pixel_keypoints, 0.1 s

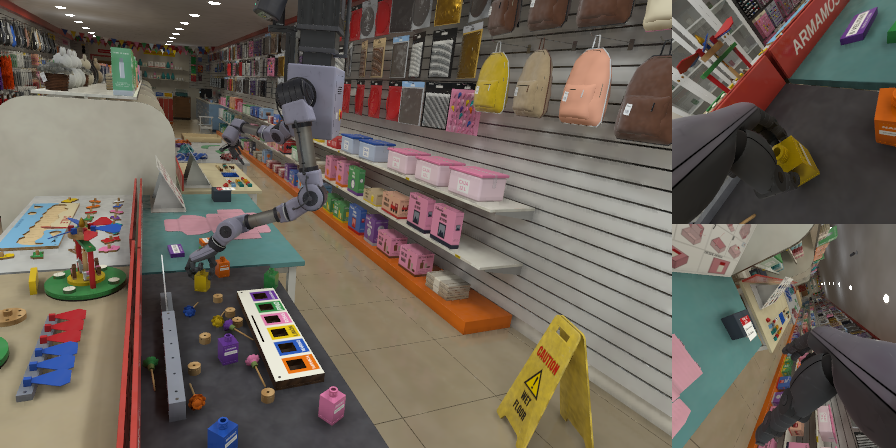R -551 -367 2539, 34 70 63, -50 -44 75, 96, tips 15 -12 123, 26 105 124, 5 106 125, -16 106 122, -40 102 103. L -494 191 1644, -8 96 29, 99 10 -5, 38, tips 14 -19 124, 23 -72 125, 5 -73 125, -11 -40 61, -27 -38 55. Base. Camera 745, 8 -96 -28

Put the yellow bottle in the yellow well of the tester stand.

L367526498373573498362571498t503481496i499510498m500509498r500500498l500499498 B500500500
